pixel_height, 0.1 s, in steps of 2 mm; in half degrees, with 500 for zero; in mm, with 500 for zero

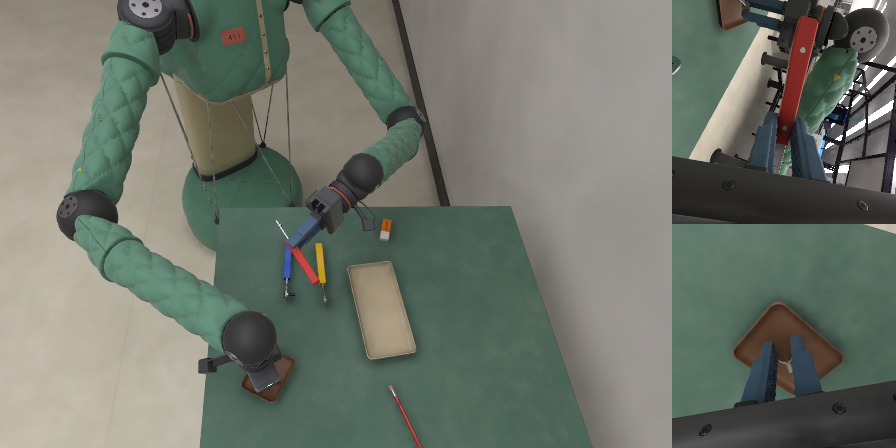R -73 972 296, 3 100 2, -50 0 87, 16. L -15 823 517, -65 26 -71, -18 -96 -19, 15. Camera 1854, 7 82 57, 100 -8 0

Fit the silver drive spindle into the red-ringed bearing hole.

R259367452498500496498 L294243515500500500485
